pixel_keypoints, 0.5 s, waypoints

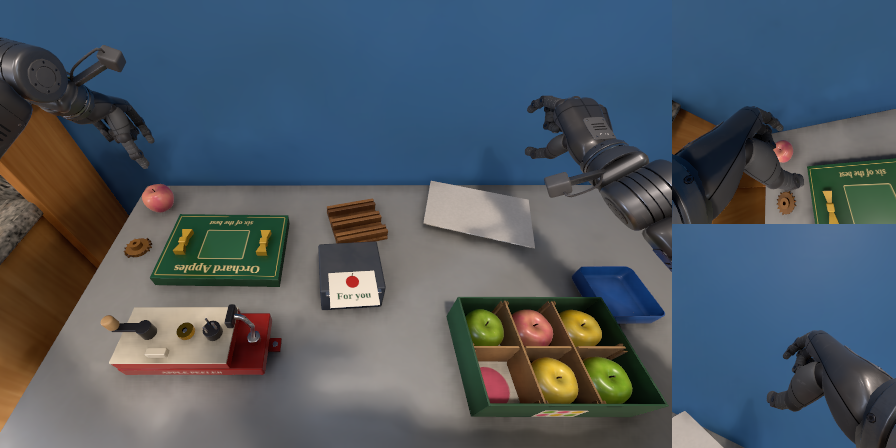R 359 -172 568, -8 -18 98, -6 -98 -18, 39, tips 15 10 125, 15 84 125, 6 44 74, -10 40 66, -21 39 59. L -377 -149 617, 25 64 72, 28 67 -69, 53, tips 15 0 124, 15 -94 125, 6 -43 74, -10 -40 66, -21 -39 60. Base. Head 0 46. Camera 573, 0 -66 -75

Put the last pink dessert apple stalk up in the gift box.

R752343501693381500695335502t500500500i500500500m500500500r500500500l500500500 L276352661307435657311407636t500501500i500500500m500500500r500500501l501501500 B500500500 E500500
